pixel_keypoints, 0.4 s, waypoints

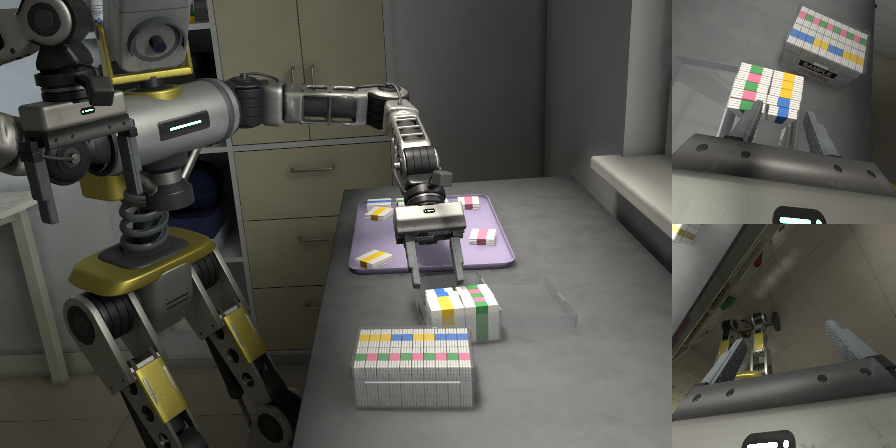R -293 -31 805, 8 94 33, -57 31 -76, 110. L 161 85 1051, 9 90 -43, -100 9 -1, 57. Base. Camera 518, -8 -94 -33

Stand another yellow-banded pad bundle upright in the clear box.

L588465497575569496623562497 B500500500
